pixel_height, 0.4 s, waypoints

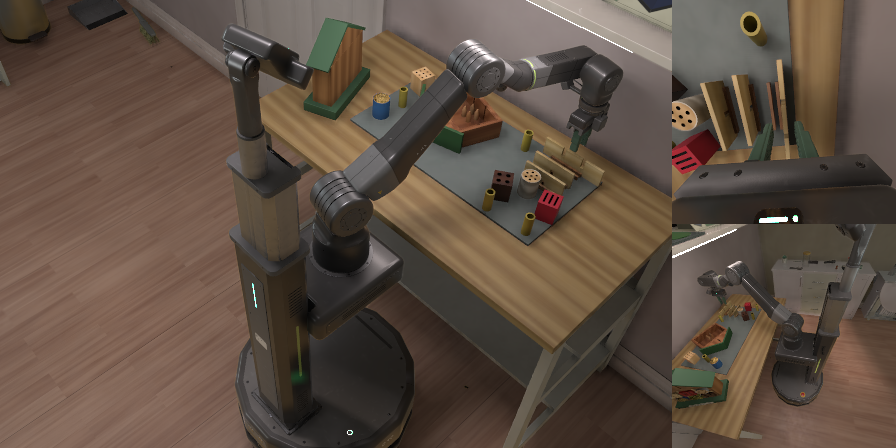R 649 1284 1416, 0 100 0, 75 0 67, 30. Base. Camera 1387, 0 75 66, 100 0 0

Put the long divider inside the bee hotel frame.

R574154060500500500500 B500500500
